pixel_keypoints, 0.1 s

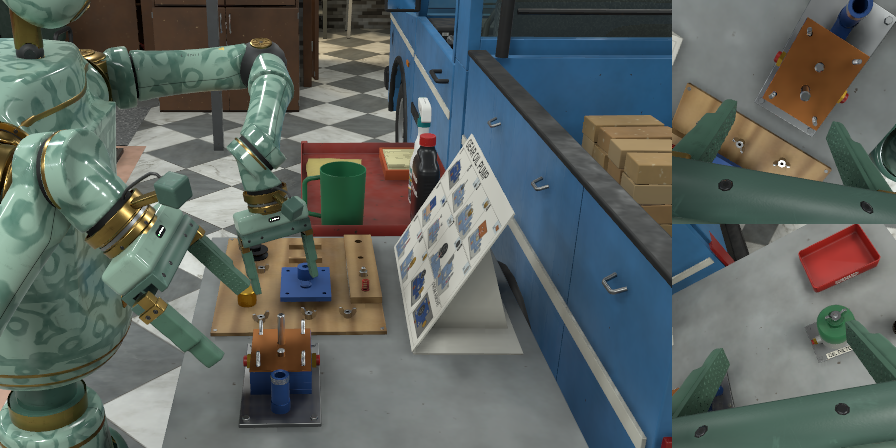R -114 92 825, 67 67 30, -12 50 -86, 110. L -83 86 1315, 19 93 31, -93 27 -25, 85. Base. Camera 763, 1 -92 -40

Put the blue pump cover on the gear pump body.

R299515500401580500371695500 L434450545429565538477533547
